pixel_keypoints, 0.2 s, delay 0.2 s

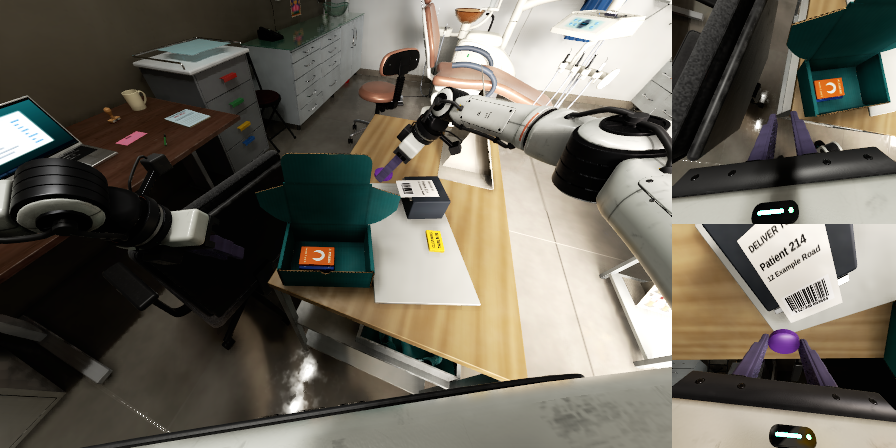R 157 -165 712, -37 37 85, -59 62 -52, 56. L -219 60 464, 21 34 92, 98 -8 -20, 26. Base. Head -7 50. Camera 1333, 0 -65 -76

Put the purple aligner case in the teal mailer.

R597381378571415395561433397 L345517500
